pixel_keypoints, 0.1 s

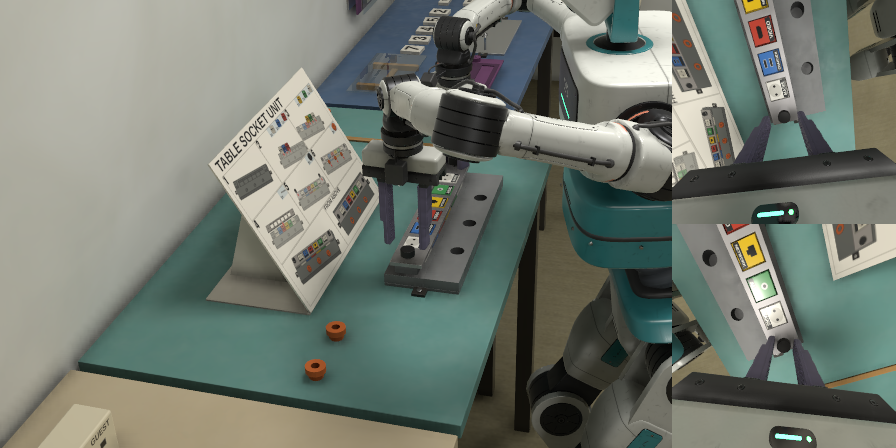R 234 -128 2023, 6 87 49, -68 -32 66, 34. L 119 23 1722, 7 87 49, 91 15 -38, 51. Base. Camera 965, -7 -87 -49

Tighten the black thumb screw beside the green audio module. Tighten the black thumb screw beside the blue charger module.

R616317500627407500606395500 L567426501 B500500500
